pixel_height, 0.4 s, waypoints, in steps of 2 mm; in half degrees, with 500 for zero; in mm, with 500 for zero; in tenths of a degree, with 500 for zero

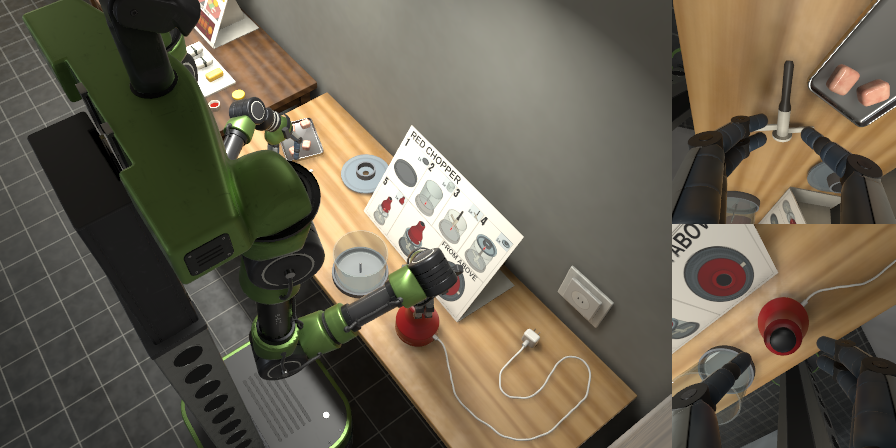R 142 1249 670, 0 100 0, 7 0 -100, 71, tips 0 -45 146, 12 44 147, -12 44 147. L -191 1353 1179, 17 97 -16, 68 0 74, 36, tips 0 27 146, 12 -26 147, -12 -26 147. Base. Camera 2217, -3 82 57, 100 4 0

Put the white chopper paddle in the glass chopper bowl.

R418295484500500500501t500500500i500500500m500500500 L289169411502499503490t500495500i500505500m500506500 B500500500
